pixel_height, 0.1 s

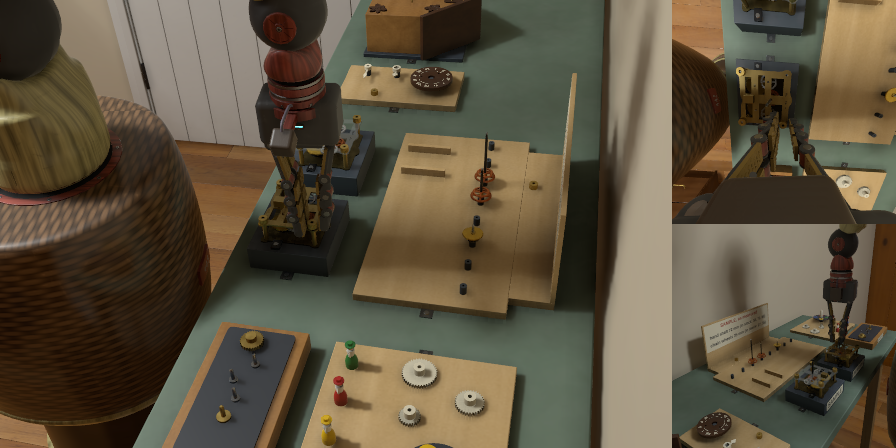R -81 670 818, 0 100 0, 99 0 -13, 16. Camera 744, -5 64 76, 100 8 0

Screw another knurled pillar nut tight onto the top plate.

R311213074500467500491
